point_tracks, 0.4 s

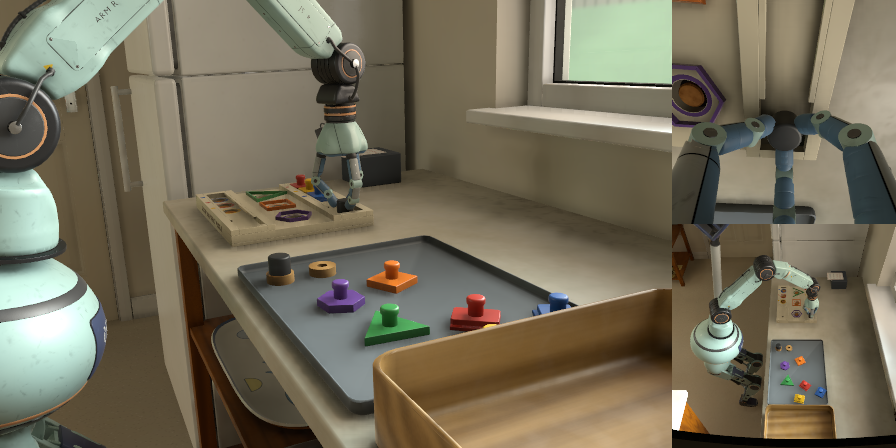R 15 -45 1225, 5 96 26, 100 -3 -8, 23, tips 0 -18 145, 16 10 145, -19 11 145. Base. Camera 321, -5 -96 -26
0: (340.1, 136.0, 1.194)
1: (331.6, 199.7, 1.227)
2: (354.3, 199.0, 1.224)
3: (0.000, -0.018, 0.145)
4: (0.016, 0.010, 0.145)
5: (-0.019, 0.011, 0.145)
base: (0.000, 0.000, 0.000)

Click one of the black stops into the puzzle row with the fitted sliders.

0: (341.2, 147.9, 1.199)
1: (330.2, 211.0, 1.232)
2: (357.1, 210.4, 1.228)
3: (0.000, 0.017, 0.120)
4: (-0.025, -0.015, 0.106)
5: (0.023, -0.013, 0.107)
